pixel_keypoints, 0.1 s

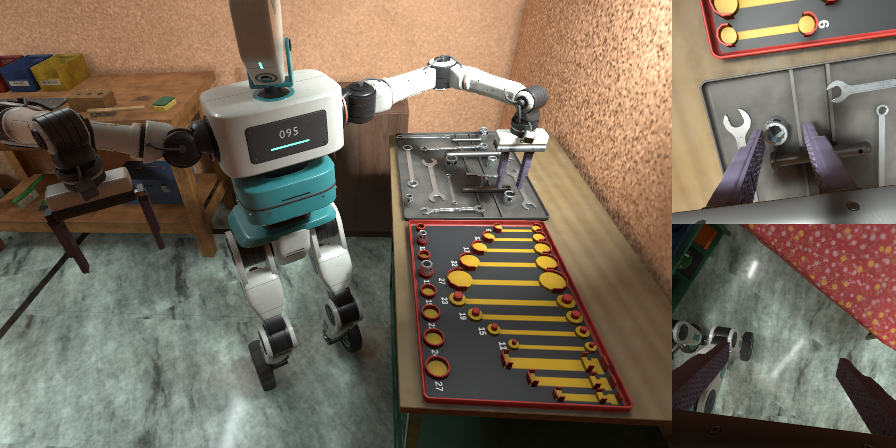R -415 57 811, 5 78 62, -90 31 -30, 128. L 512 -119 1230, 5 78 62, -100 0 8, 47. Base. Camera 787, -5 -78 -63

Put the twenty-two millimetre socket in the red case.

R263468500 L682391512661444511685443511 B500500500
